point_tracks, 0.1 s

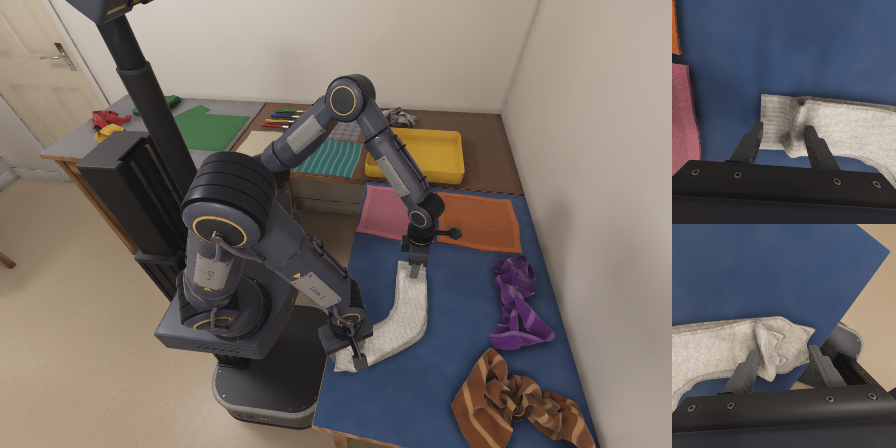R 25 301 758, 4 69 72, -92 31 -24, 61. L 224 121 919, 4 69 72, -16 72 -68, 51. Base. Camera 1589, -5 -69 -72
0: (344.6, 326.0, 0.671)
1: (360.8, 342.3, 0.768)
2: (329.9, 356.0, 0.748)
10: (418.8, 237.6, 0.832)
11: (412.7, 275.1, 0.895)
12: (412.5, 255.3, 0.943)
base: (0.000, 0.000, 0.000)

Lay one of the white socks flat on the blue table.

0: (344.5, 326.8, 0.674)
1: (360.6, 343.0, 0.770)
2: (329.9, 356.6, 0.751)
